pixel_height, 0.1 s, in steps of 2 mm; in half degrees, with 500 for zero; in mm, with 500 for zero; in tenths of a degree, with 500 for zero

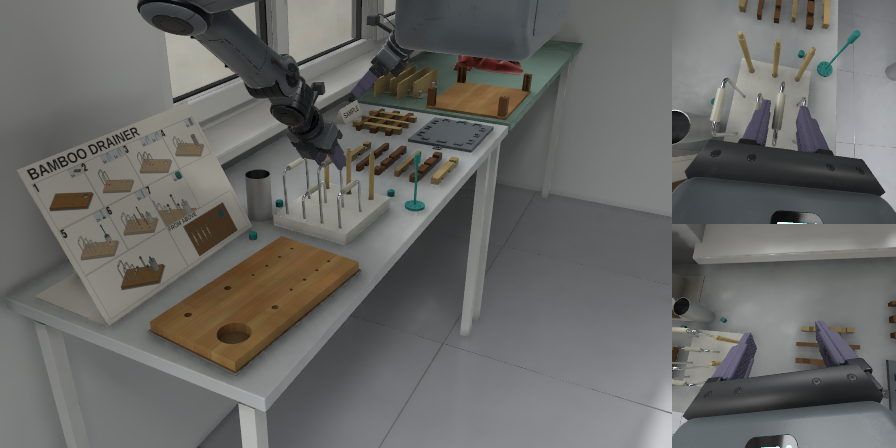R 64 448 1582, -62 77 18, 28 0 96, 84. L -13 522 1288, 33 77 55, 86 0 -51, 38. Base. Camera 1483, 0 46 89, 100 0 0

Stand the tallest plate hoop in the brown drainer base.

R362085518 L332162475500500500500
